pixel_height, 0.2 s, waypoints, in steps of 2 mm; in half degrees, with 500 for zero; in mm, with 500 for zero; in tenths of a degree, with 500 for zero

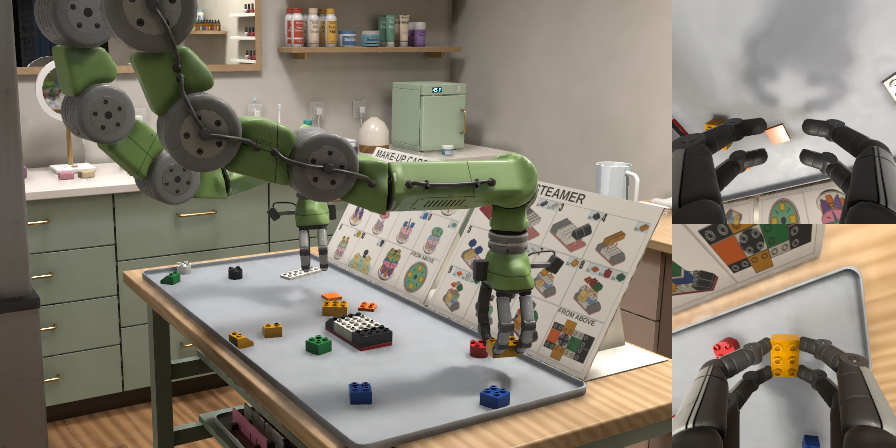R 266 468 1278, 0 100 1, 20 1 -98, 24, tips 18 -19 146, 18 22 146, -18 21 146, -18 -20 145. L -40 469 1692, 6 99 -11, -1 11 99, 34, tips 19 25 130, 18 -25 131, -18 -25 130, -18 25 131. Base. Camera 1348, 0 21 98, 100 0 0

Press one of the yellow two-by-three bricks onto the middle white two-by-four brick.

R473324447500493501486t500534481i500453470m500454470r500544472 L309265436503469506499t500501500i500500500m500500500r500501500 B500501500
